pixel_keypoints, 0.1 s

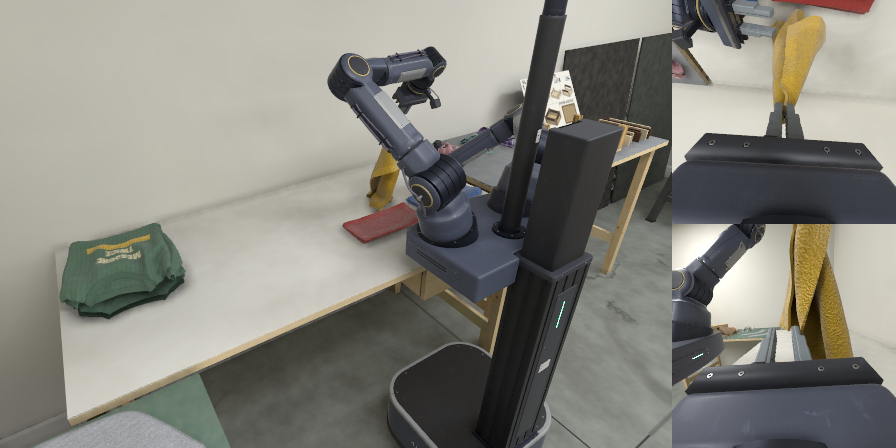R 260 -208 1512, -75 6 -66, -63 -38 68, 21. L 211 -360 1412, -29 48 83, -84 29 -46, 5. Base. Camera 1589, -3 -86 -50

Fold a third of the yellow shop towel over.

R590413496 L578298500560339502564337498 B500500500
